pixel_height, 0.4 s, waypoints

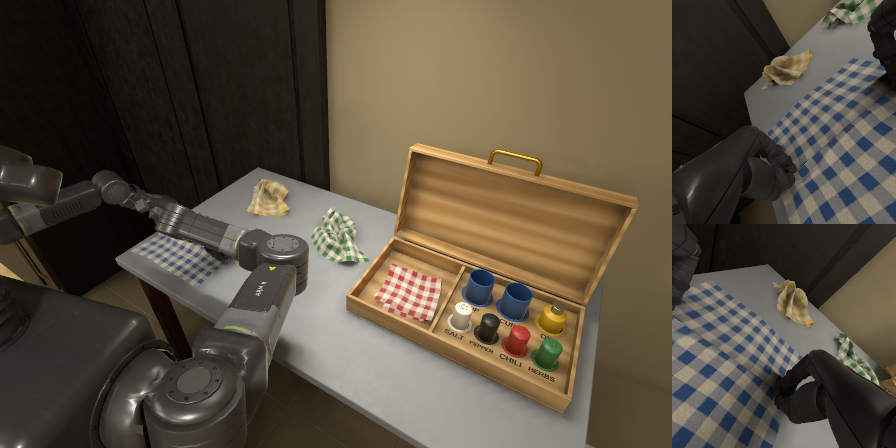R -323 708 769, 0 100 0, 50 0 86, 0, tips 15 42 123, 25 50 126, 6 54 125, -10 41 59, -22 41 53. L -500 708 891, 0 100 0, -62 0 -78, 0, tips 15 -38 124, 24 -48 125, 6 -48 125, -10 -41 57, -22 -41 51. Base. Camera 724, -1 62 79, 100 1 0

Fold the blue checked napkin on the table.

R219250034500500500546t500474501i499527500m500523501r499500506l501498505 L170226022500502500500t502484494i498507497m499506497r500498499l500500500 B500500500
